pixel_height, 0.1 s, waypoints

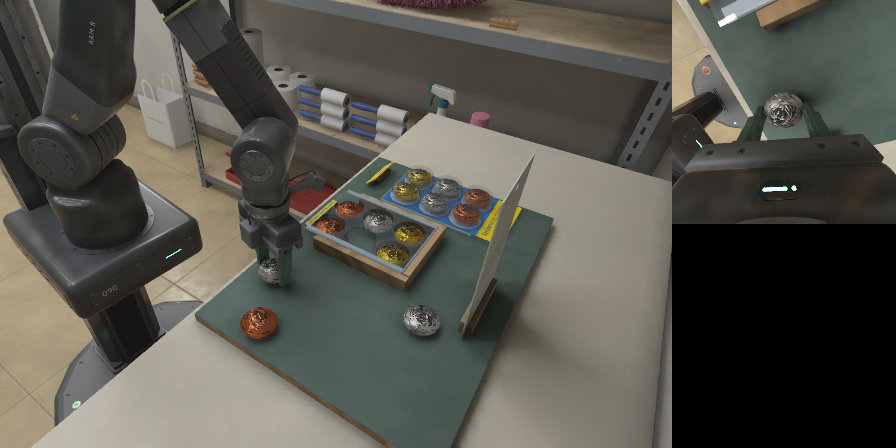R -93 533 525, 0 100 0, 66 0 -75, 54. Base. Camera 573, 2 64 77, 100 -3 0

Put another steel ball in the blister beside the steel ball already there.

R274255066500501500493 B500500500
